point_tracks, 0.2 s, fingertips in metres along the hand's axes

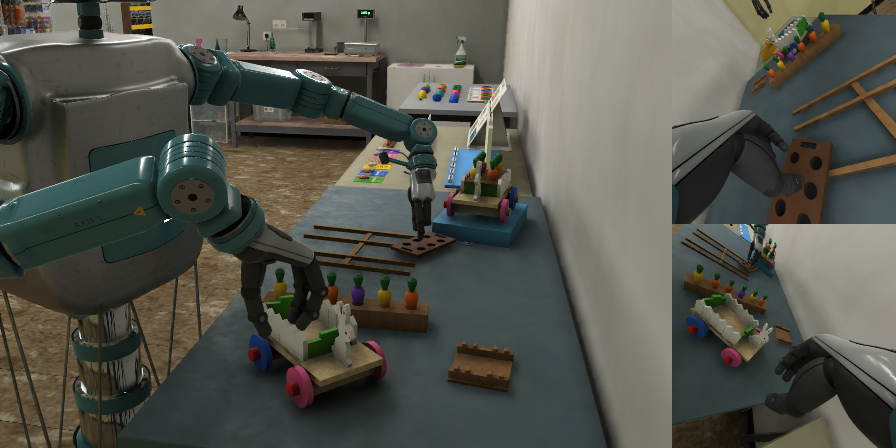R -64 115 787, 0 95 32, 81 -19 55, 30, tips 15 25 124, 24 69 125, 6 69 125. L 188 13 1517, 0 95 31, -7 -31 95, 26, tips 15 -18 124, 16 -75 125, 6 -43 74. Base. Camera 1403, 0 -95 -32
0: (277.7, 224.1, 0.748)
1: (262.4, 325.8, 0.773)
2: (298.4, 314.5, 0.800)
3 thumb: (0.015, 0.025, 0.124)
4 index: (0.024, 0.069, 0.125)
5 middle: (0.006, 0.069, 0.125)
10: (419.8, 177.4, 1.480)
11: (415.8, 225.5, 1.538)
12: (419.5, 231.8, 1.495)
13 thumb: (0.015, -0.018, 0.124)
14 index: (0.016, -0.075, 0.125)
15 middle: (0.006, -0.043, 0.074)
base: (0.000, 0.000, 0.000)

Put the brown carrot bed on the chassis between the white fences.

0: (277.8, 224.0, 0.748)
1: (262.5, 325.7, 0.773)
2: (298.6, 314.3, 0.800)
3 thumb: (0.016, 0.024, 0.125)
10: (420.4, 177.5, 1.482)
11: (416.5, 225.3, 1.542)
12: (420.1, 231.8, 1.498)
